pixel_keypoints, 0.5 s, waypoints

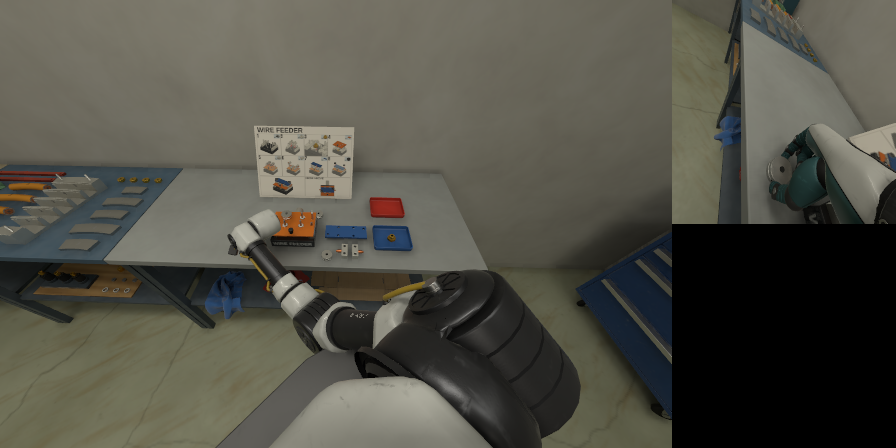R -293 96 807, 0 68 74, -80 -44 40, 20, tips 15 22 124, 15 71 125, 7 45 62, -10 42 56, -22 42 51. Base. Head -43 47. Camera 675, 0 -68 -73

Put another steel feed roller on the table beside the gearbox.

R408502486422541484413529490t500495500i500505500m500500500r500500500l501499500 B499500500 E501500
